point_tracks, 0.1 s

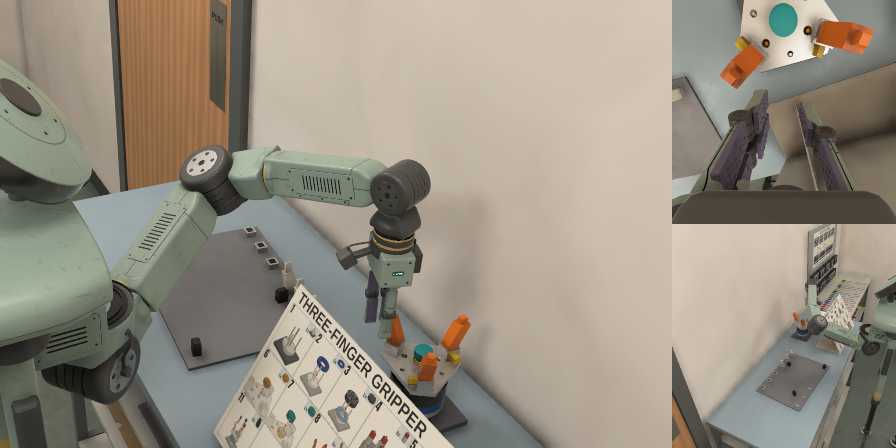R 75 156 1299, -8 85 51, 21 52 -83, 32. Base. Camera 1014, 9 -85 -52
0: (389.5, 257.4, 1.237)
1: (376.9, 309.2, 1.320)
2: (385.0, 328.8, 1.277)
base: (0.000, 0.000, 0.000)

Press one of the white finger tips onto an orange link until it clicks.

0: (371.9, 245.6, 1.261)
1: (356.0, 297.8, 1.342)
2: (371.8, 315.4, 1.304)
